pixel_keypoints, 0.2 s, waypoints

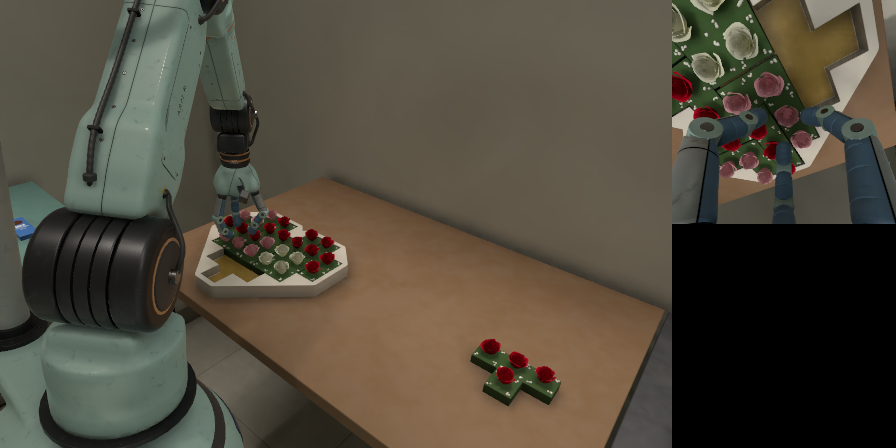R -210 7 1038, -4 87 49, -98 -12 13, 40, tips 0 -28 147, 24 14 147, -24 14 147. Base. Camera 1421, 3 -87 -48

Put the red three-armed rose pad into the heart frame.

R411430472426509475403502480t500500500i500500500m500500500 B500500500
